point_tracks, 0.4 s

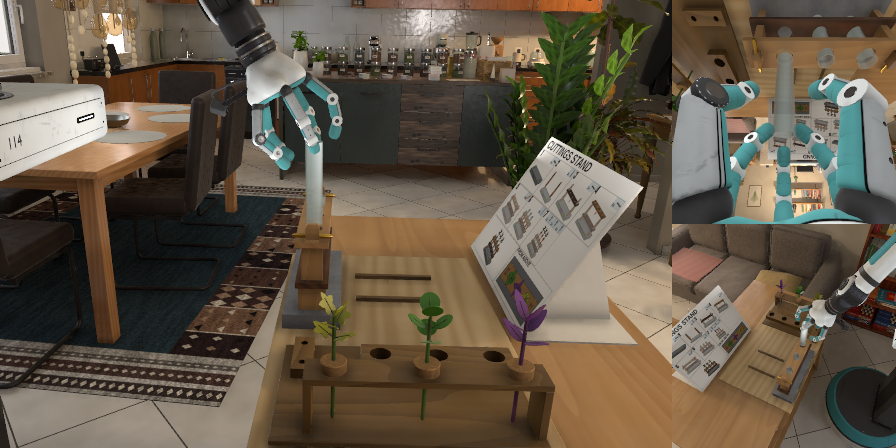R -42 -129 912, 49 83 27, 72 -55 42, 61, tips 0 -55 147, 52 -17 147, 12 16 148, -24 33 146, -18 -7 148. Base. Camera 475, 2 -95 -32
0: (269.9, 74.4, 0.880)
1: (289.6, 155.0, 0.895)
2: (327.1, 129.8, 0.929)
3: (0.000, -0.055, 0.147)
4: (0.052, -0.017, 0.147)
5: (0.012, 0.016, 0.148)
6: (-0.024, 0.033, 0.146)
7: (-0.018, -0.007, 0.148)
base: (0.000, 0.000, 0.000)

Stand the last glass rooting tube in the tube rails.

0: (269.9, 86.5, 0.885)
1: (293.2, 164.0, 0.903)
2: (323.7, 143.2, 0.931)
4: (0.052, -0.017, 0.146)
5: (0.002, 0.007, 0.142)
7: (-0.007, 0.000, 0.142)
